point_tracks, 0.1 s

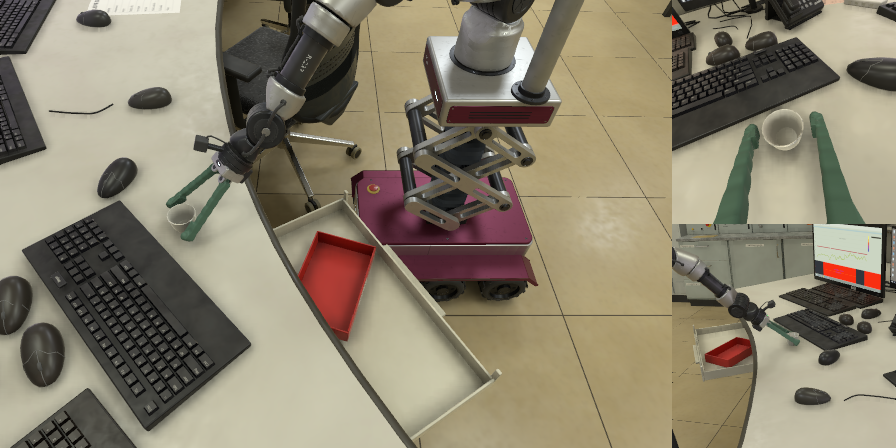R -314 -11 901, -70 68 24, -50 -70 51, 78. Camera 845, 4 -62 -78
0: (217.9, 176.2, 0.873)
1: (188.4, 234.8, 0.876)
2: (172.9, 201.4, 0.927)

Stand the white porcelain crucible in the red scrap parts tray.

0: (217.6, 175.9, 0.873)
1: (185.8, 229.5, 0.884)
2: (174.8, 205.7, 0.920)
